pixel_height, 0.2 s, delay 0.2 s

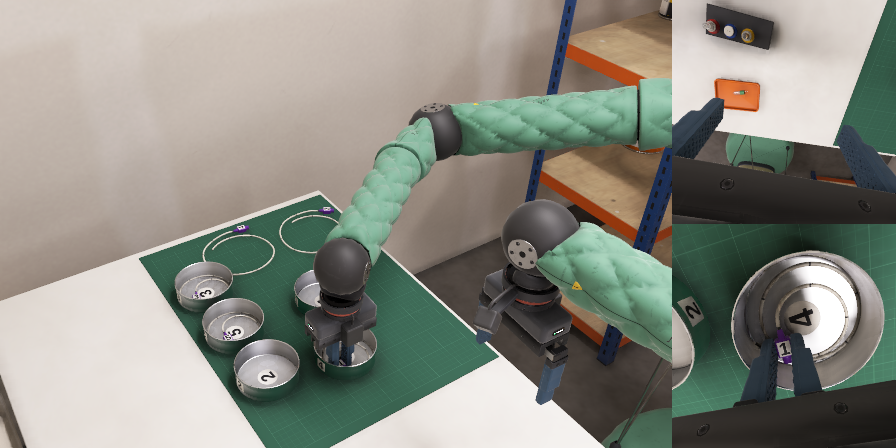R 17 930 862, 0 100 -1, 86 0 51, 14. L 241 718 664, 0 100 0, -49 0 87, 110. Camera 953, 1 60 80, 100 -1 0

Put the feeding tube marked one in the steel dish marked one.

R339338074500500500496 L513362235500500500500
